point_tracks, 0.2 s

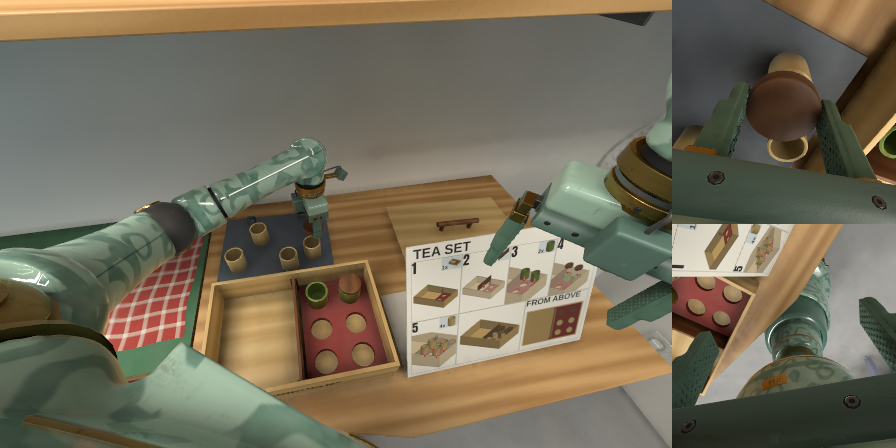R 231 62 283, -1 67 74, 80 46 -40, 110. L -59 3 698, -1 67 74, 36 69 -62, 52. Base. Head 25 48. Camera 641, 0 -67 -74
0: (652.9, 197.8, 0.193)
1: (488.8, 250.6, 0.309)
2: (626.5, 317.4, 0.257)
10: (309.8, 189.5, 0.609)
11: (317.0, 234.1, 0.676)
12: (308.6, 215.0, 0.721)
base: (0.000, 0.000, 0.000)
head: (0.435, 0.837)

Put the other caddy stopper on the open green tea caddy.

0: (653.0, 197.8, 0.193)
1: (488.8, 250.6, 0.309)
2: (626.6, 317.4, 0.257)
10: (310.1, 196.2, 0.595)
11: (315.2, 240.6, 0.662)
12: (310.8, 221.8, 0.705)
